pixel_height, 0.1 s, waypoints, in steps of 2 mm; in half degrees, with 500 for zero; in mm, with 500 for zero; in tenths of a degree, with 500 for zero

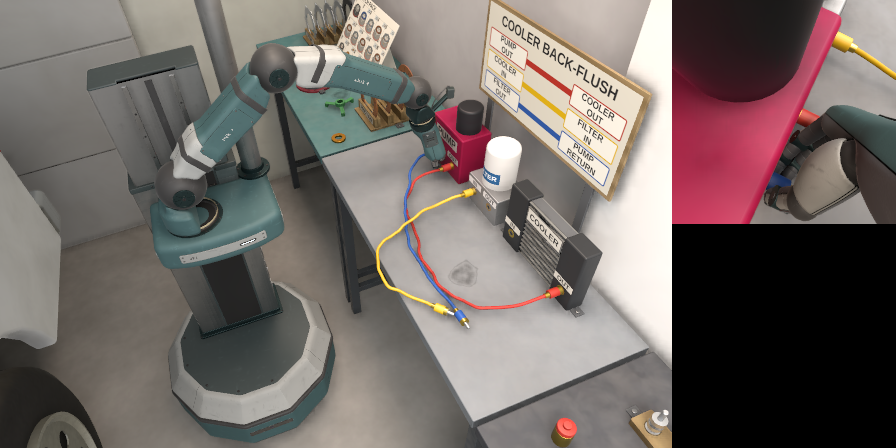R 188 886 1130, 11 74 66, 21 63 -75, 12, tips 11 32 124, 22 58 126, 4 60 127. Base. Camera 1696, -7 71 70, 100 10 0

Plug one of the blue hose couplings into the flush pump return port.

R433151405500500499488t501505499i499496499m500497499 B500500500
